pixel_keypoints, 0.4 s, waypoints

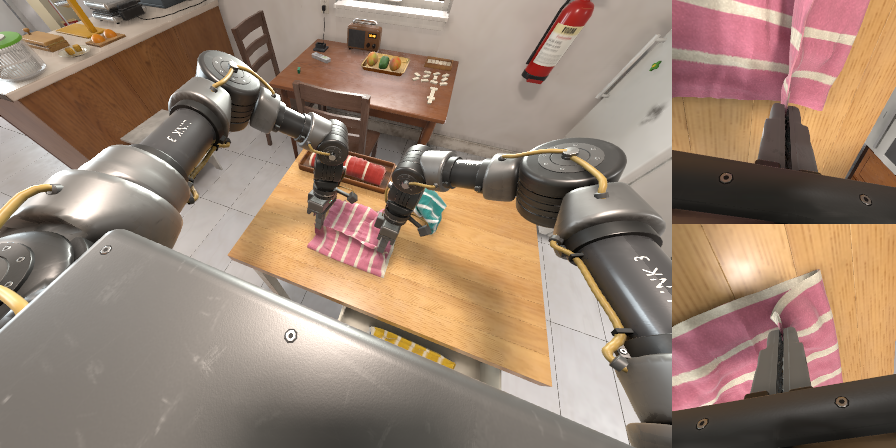R 141 73 693, -16 74 65, -40 56 -73, 2. L -54 1 737, -16 74 66, -40 56 -73, 2. Base. Camera 1520, 0 -54 -84

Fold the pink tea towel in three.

R557490546545531531544535540 L490455544484501539486498530 B500500500
